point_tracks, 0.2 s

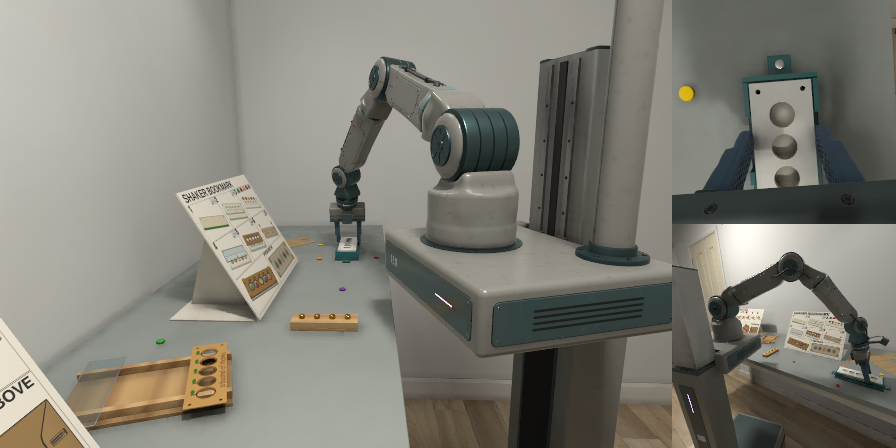R 41 45 1380, 5 87 49, 100 -1 -8, 56. Base. Camera 362, -3 -98 -20
0: (346.3, 204.3, 1.321)
1: (336.2, 237.0, 1.383)
2: (359.1, 236.7, 1.377)
base: (0.000, 0.000, 0.000)

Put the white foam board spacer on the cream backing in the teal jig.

0: (346.4, 206.3, 1.322)
1: (336.8, 238.9, 1.384)
2: (358.6, 238.6, 1.379)
